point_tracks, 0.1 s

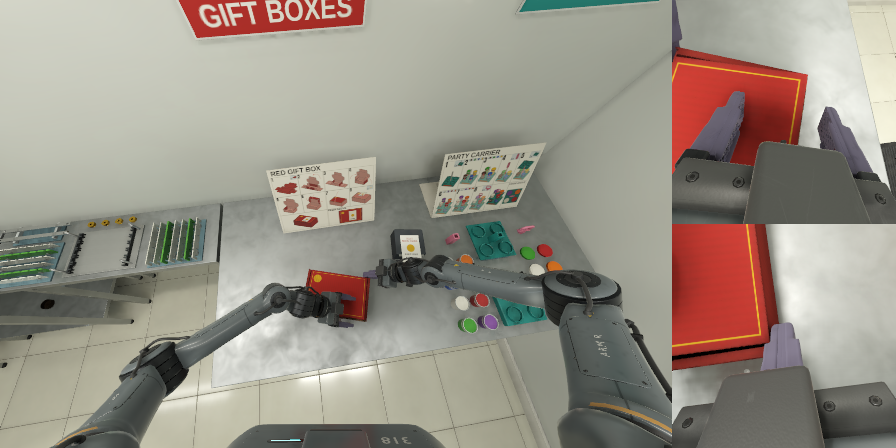R 123 199 871, -64 23 73, 14 -90 40, 0. L 48 305 780, 71 36 61, -12 91 -40, 75. Base. Head 0 66. Camera 1807, 0 -41 -91
0: (392.1, 272.0, 0.783)
1: (366.4, 276.7, 0.867)
2: (366.8, 271.5, 0.875)
10: (323.3, 306.0, 0.707)
11: (347.4, 325.4, 0.761)
12: (349.9, 296.2, 0.799)
base: (0.000, 0.000, 0.000)
head: (-0.001, 1.151)

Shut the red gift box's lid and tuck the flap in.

0: (392.2, 272.2, 0.783)
1: (366.4, 276.9, 0.866)
2: (366.8, 271.7, 0.875)
10: (323.2, 307.9, 0.717)
11: (347.0, 327.3, 0.770)
12: (349.5, 298.4, 0.809)
